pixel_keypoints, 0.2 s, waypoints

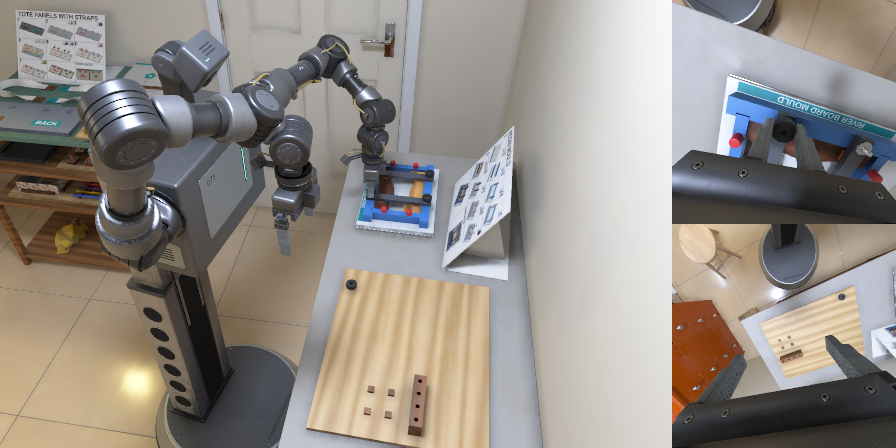R -75 10 1158, 1 74 67, 34 -64 69, 110. L 114 -109 1897, 1 74 68, 9 -68 73, 29. Base. Camera 1282, -1 -74 -67

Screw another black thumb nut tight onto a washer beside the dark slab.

R458435500 L535404500537445496530454503 B500500500
